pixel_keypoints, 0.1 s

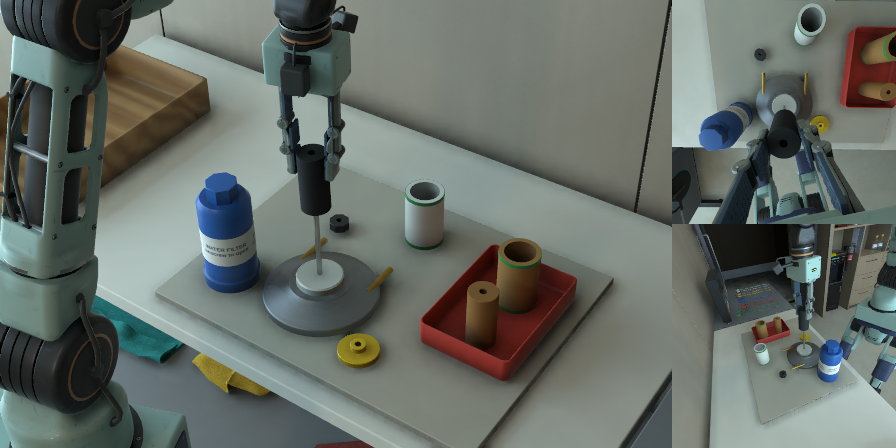R -30 -85 1468, 3 78 63, 94 20 -29, 40. Base. Camera 1116, -4 -77 -63

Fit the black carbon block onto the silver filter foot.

R473301507457411506496422507 B500500500
